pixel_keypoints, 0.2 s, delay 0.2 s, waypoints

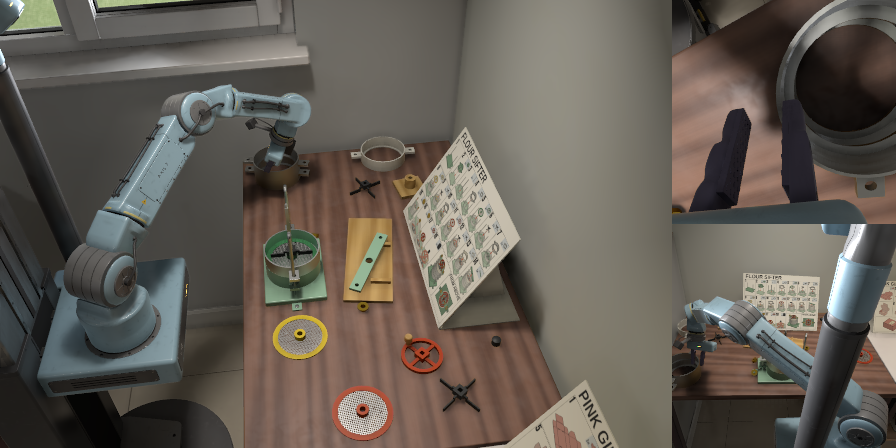R -188 -177 1793, -39 65 65, 12 -67 74, 24. Camera 1153, -4 -75 -67

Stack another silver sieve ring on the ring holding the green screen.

R449369508
